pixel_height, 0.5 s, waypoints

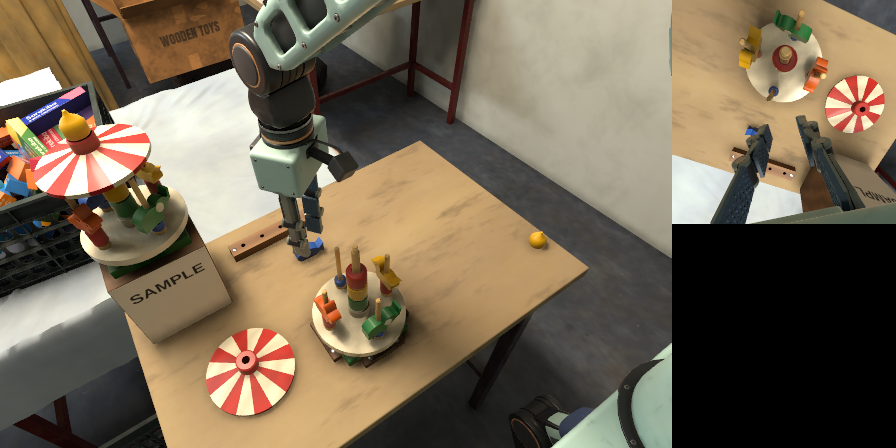R -78 477 409, 0 100 -1, -36 -1 -93, 38. Base. Camera 656, -5 75 66, 100 7 0

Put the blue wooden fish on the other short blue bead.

R303224117501416501500
